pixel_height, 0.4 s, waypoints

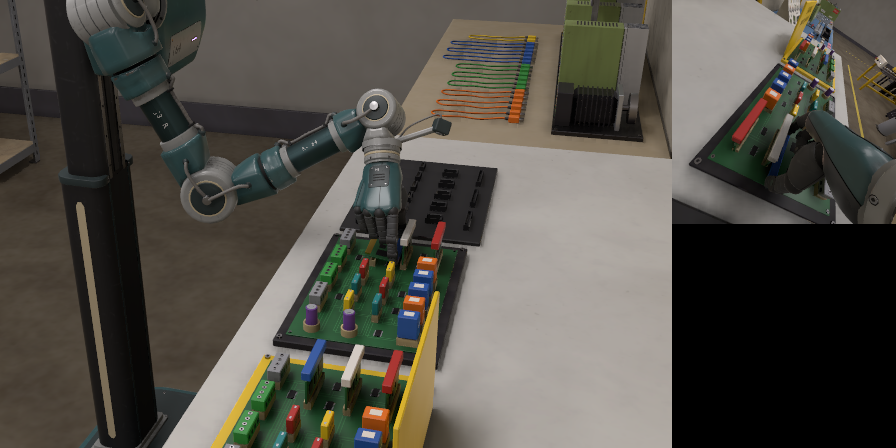R 101 663 1274, 19 98 -4, -24 1 -97, 48, tips 15 4 125, 15 90 125, 7 44 67, -9 40 59, -21 40 54. Base. Camera 697, 0 44 90, 100 0 0

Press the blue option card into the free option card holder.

R393233055500500500485t500515499i501485500m500500496r500501498l500501498 B500500500
